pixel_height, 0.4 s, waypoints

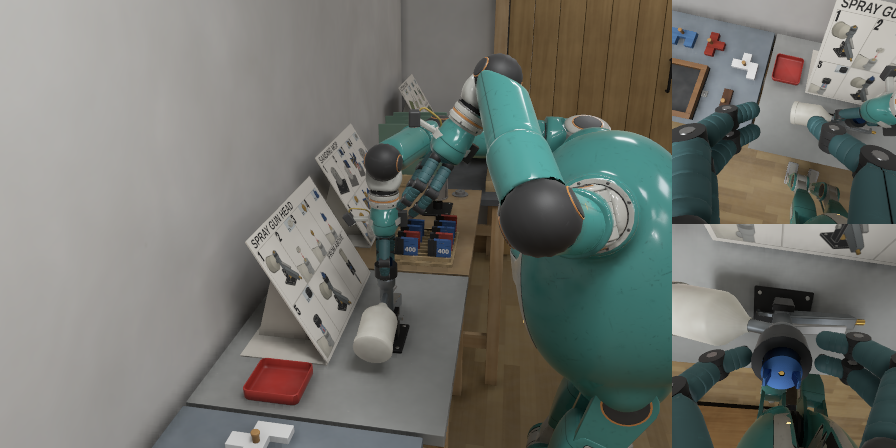R 73 578 1181, 0 100 1, 9 -1 100, 53, tips 0 -36 133, 12 34 134, -12 34 134. L 103 352 984, -57 82 6, 9 -1 100, 43, tips 0 31 145, 12 -30 147, -12 -30 147. Base. Camera 739, -2 37 93, 100 5 0

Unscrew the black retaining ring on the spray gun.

R385270161500500501492t500501499i500494497m500494497 L408198387500500500501t500500500i500500500m500500499 B500500500
